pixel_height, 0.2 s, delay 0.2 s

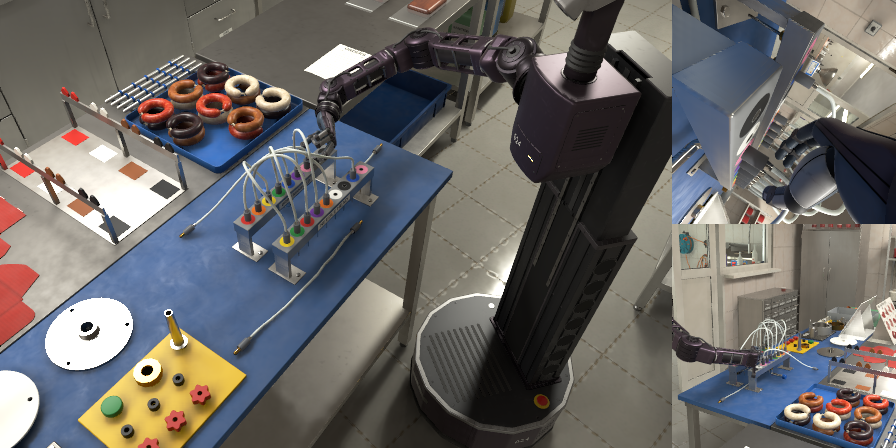R -70 932 1109, -74 24 -62, 64 0 -77, 30, tips 13 18 105, 20 61 105, 5 60 105, -8 34 54, -18 33 48. Base. Camera 1077, 0 73 68, 100 0 0

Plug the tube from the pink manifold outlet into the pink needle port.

R308150150500500500498t500501500i500499500m500500500r500500501l500500501 B500500500
